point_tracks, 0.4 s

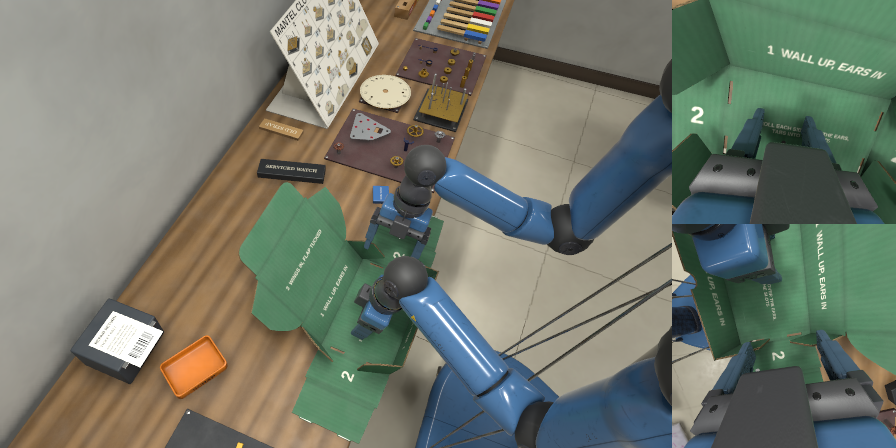R 116 55 1066, -20 72 67, -92 -37 12, 89. L 59 198 1052, -26 48 84, 39 -75 54, 55. Base. Camera 1806, 1 -59 -81
0: (407.1, 206.9, 0.986)
1: (414.4, 259.0, 1.060)
2: (366.1, 239.2, 1.073)
10: (383.5, 298.4, 0.951)
11: (369.9, 303.7, 1.072)
12: (357.1, 334.4, 1.031)
base: (0.000, 0.000, 0.000)

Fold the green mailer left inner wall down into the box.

0: (404.3, 213.9, 0.999)
1: (415.7, 264.8, 1.068)
2: (369.9, 248.7, 1.088)
10: (382.4, 300.9, 0.958)
11: (369.9, 306.2, 1.080)
12: (357.1, 336.8, 1.039)
base: (0.000, 0.000, -0.001)
